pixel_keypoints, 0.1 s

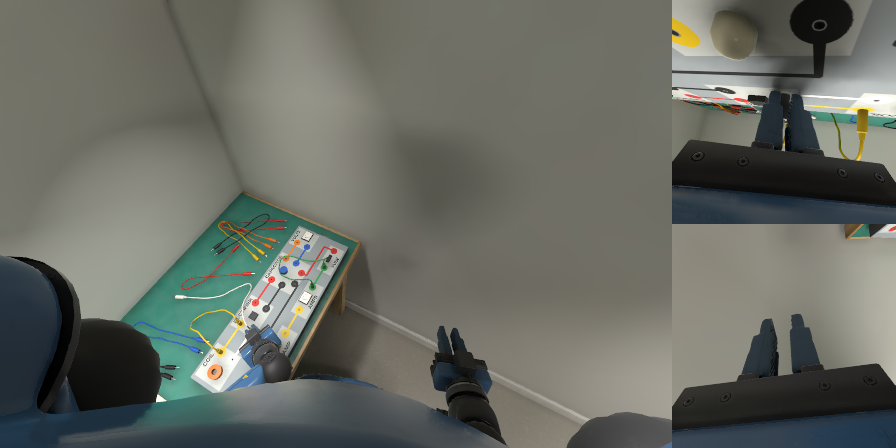R 253 251 611, 14 -43 89, -99 -13 9, 18. L -249 321 806, -50 -4 87, -73 56 -39, 10. Base. Camera 900, 0 -57 -82

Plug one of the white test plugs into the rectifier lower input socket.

L426686500410668496422651504 B500500500
